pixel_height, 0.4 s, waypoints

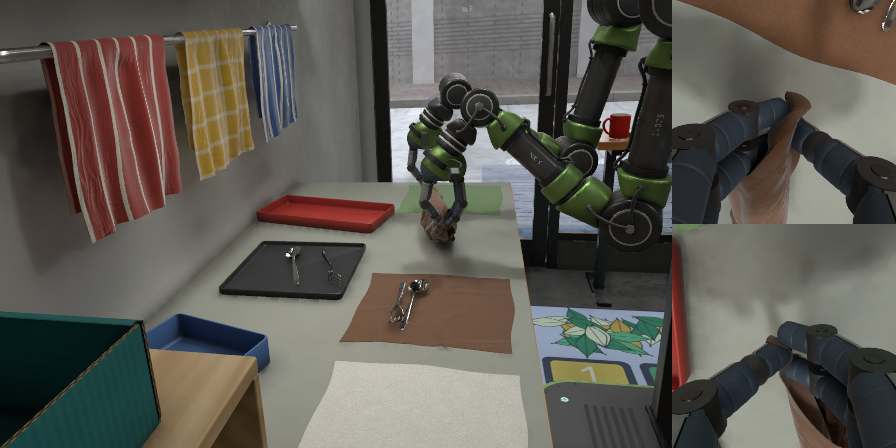R 203 401 1431, 0 100 0, 97 0 -23, 0, tips 0 -5 146, 12 5 148, -12 5 147. L 196 403 1142, -1 100 0, -100 -1 -1, 0, tips 0 6 146, 12 -6 147, -12 -6 147. Base. Camera 515, -2 33 94, 100 6 0

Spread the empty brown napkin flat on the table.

R425180114500501500501t500517491i500485493m500485493 L442219111501501500501t500483492i500513494m500515493 B500500500
